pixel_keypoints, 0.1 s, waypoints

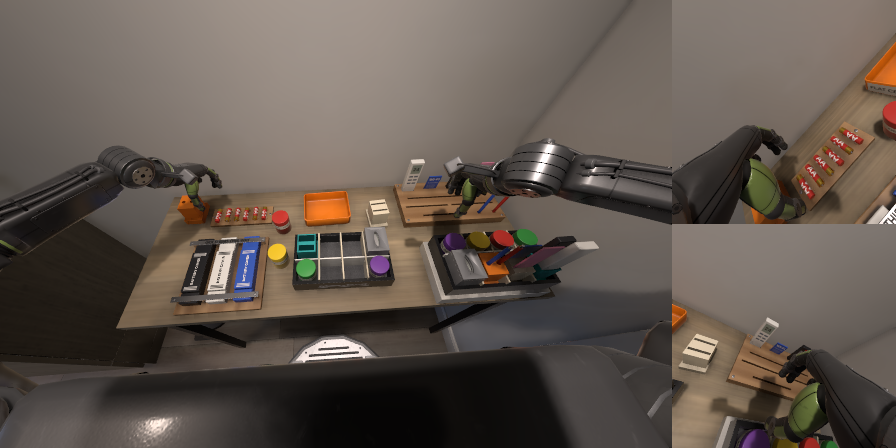R 293 -55 544, 0 56 83, 19 -81 55, 57, tips 15 11 125, 24 83 126, 6 83 126, -10 40 66, -22 39 59. L -369 -84 651, 0 56 83, -17 82 -55, 73, tips 15 -3 125, 24 -91 126, 7 -90 125, -10 -40 66, -22 -39 60. Base. Head -3 56. Camera 620, 0 -56 -83

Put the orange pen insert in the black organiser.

R646407500621481504617449496t500500500i500501500r500500500l501501500 L340404507356473502371434510t499500500i500500499m500500500r500500500l501500499 B500500500 E500497
